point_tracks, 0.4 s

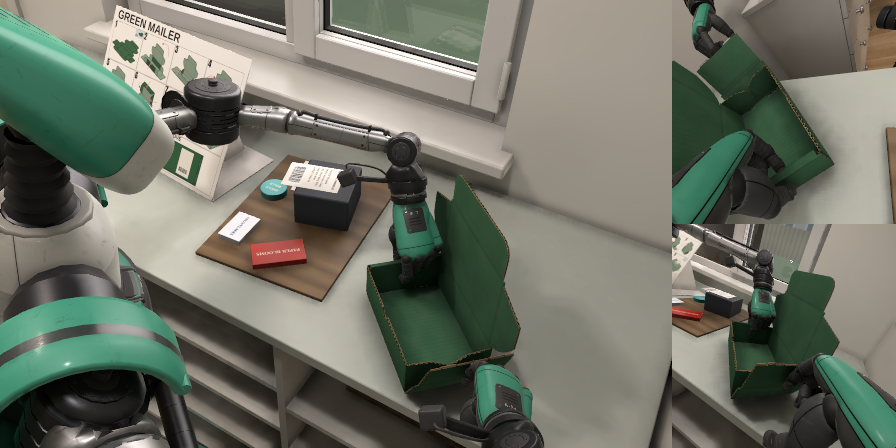R 170 243 854, -23 43 87, 35 -80 49, 33, tips 15 14 124, 15 80 125, 6 43 74, -10 40 67, -22 39 60. L 115 83 1109, -5 65 76, -25 -74 62, 0, tips 16 -40 123, 16 -59 122, 6 -46 62, -10 -43 56, -22 -42 51. Base. Camera 1618, 1 -75 -66
0: (501.1, 384.0, 0.749)
1: (455.1, 420.7, 0.841)
2: (465.1, 384.0, 0.867)
3: (0.015, 0.014, 0.124)
4: (0.015, 0.080, 0.125)
5: (0.006, 0.043, 0.074)
6: (-0.010, 0.040, 0.067)
7: (-0.022, 0.039, 0.060)
10: (409.4, 226.6, 1.018)
11: (398.3, 265.9, 1.115)
12: (402.0, 274.8, 1.103)
13: (0.016, -0.040, 0.123)
14: (0.016, -0.059, 0.122)
15: (0.006, -0.046, 0.062)
16: (-0.010, -0.043, 0.056)
17: (-0.022, -0.042, 0.051)
base: (0.000, 0.000, 0.000)

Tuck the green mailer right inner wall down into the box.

0: (484.1, 353.9, 0.774)
1: (452.9, 386.4, 0.876)
2: (454.5, 348.5, 0.895)
6: (-0.010, 0.040, 0.066)
7: (-0.021, 0.039, 0.059)
10: (408.8, 230.4, 1.026)
11: (397.2, 268.7, 1.124)
12: (400.8, 277.7, 1.112)
13: (0.018, -0.064, 0.112)
14: (0.019, -0.044, 0.117)
16: (-0.010, -0.043, 0.055)
